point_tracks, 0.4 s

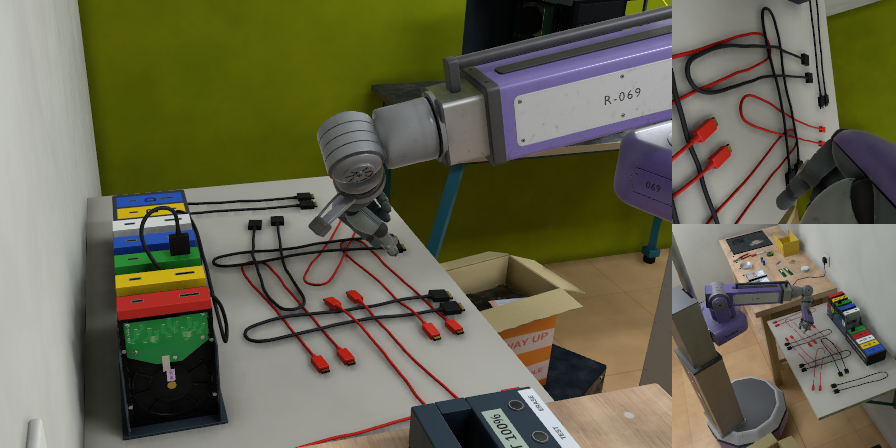R 64 28 1088, 56 66 50, -48 -23 84, 11, tips 15 26 122, 15 68 123, 6 37 87, -9 31 79, -18 32 71. Base. Camera 604, 2 -90 -43
0: (333.2, 184.7, 1.028)
1: (386.8, 246.1, 1.075)
2: (375.1, 240.5, 1.101)
3: (0.015, 0.026, 0.122)
4: (0.015, 0.068, 0.123)
5: (0.006, 0.037, 0.087)
6: (-0.009, 0.031, 0.079)
7: (-0.018, 0.032, 0.071)
base: (0.000, 0.000, 0.000)

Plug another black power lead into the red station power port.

0: (376.9, 227.7, 1.053)
1: (436.5, 280.2, 1.094)
2: (428.4, 270.3, 1.121)
3: (0.014, 0.026, 0.122)
6: (-0.009, 0.031, 0.078)
